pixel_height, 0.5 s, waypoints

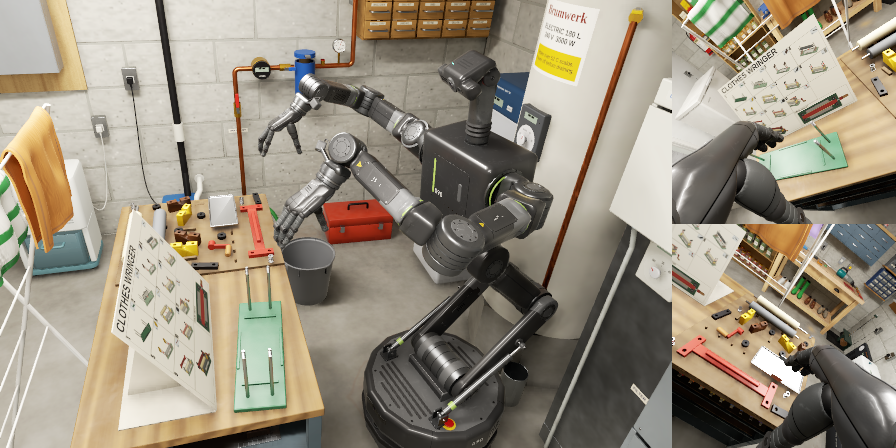R -155 642 1429, -2 99 -10, -96 -4 -29, 96, tips 15 -12 123, 21 106 124, 4 106 125, -13 107 122, -28 104 102. L -60 627 944, 0 100 0, 90 0 45, 96, tips 15 12 123, 21 -106 124, 4 -106 125, -13 -107 122, -28 -104 102. Base. Camera 881, 2 54 84, 100 -3 0

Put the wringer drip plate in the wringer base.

R263155227501506497500 L301232253 B500500500
